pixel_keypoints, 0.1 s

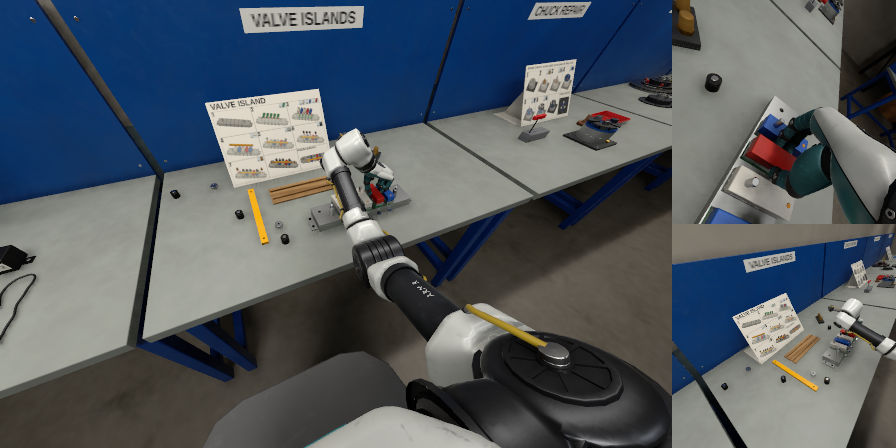R 134 -114 773, -1 67 74, 91 -30 28, 22, tips 15 29 124, 24 66 125, 6 66 125, -10 43 56, -22 42 51. Base. Head -23 46. Camera 571, 2 -67 -74

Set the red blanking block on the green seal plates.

R543405501534452503541448498t501513497i499493499m500494498r500500500l500500500 B500500500
